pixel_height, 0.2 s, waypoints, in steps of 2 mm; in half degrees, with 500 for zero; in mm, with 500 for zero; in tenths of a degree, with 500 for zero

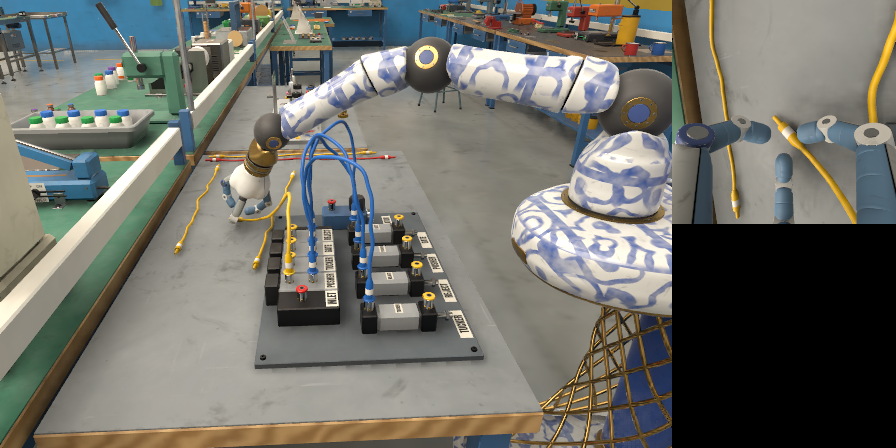R -233 483 1023, -42 85 31, 69 52 -51, 29, tips 0 -23 133, 20 11 133, -20 11 133. Base. Camera 1309, 0 45 89, 100 1 0

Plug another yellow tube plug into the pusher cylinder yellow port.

R236218405500500501499t500500500i499500500m501500500 B500500500
